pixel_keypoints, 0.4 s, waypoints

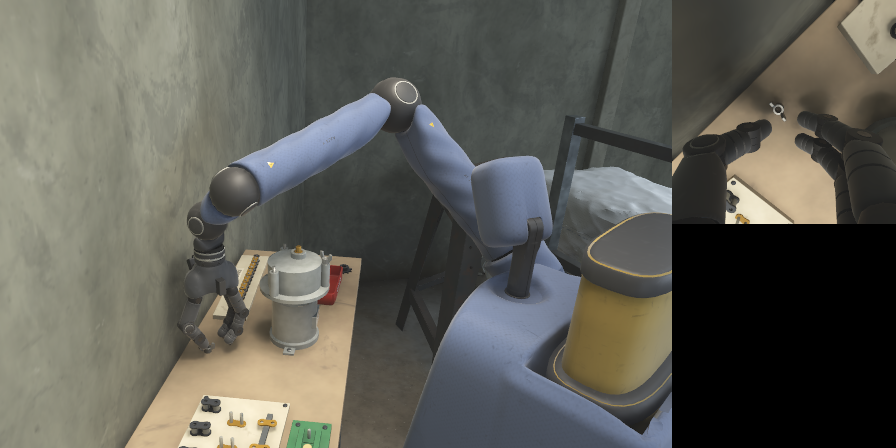R -255 236 1116, -4 92 38, 78 -21 59, 30, tips 0 -27 177, 15 26 178, -15 25 178. Base. Camera 695, 4 -92 -38

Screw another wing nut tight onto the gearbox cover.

R377603506367683504391669507t500500500i500500500m500500500 B500500500
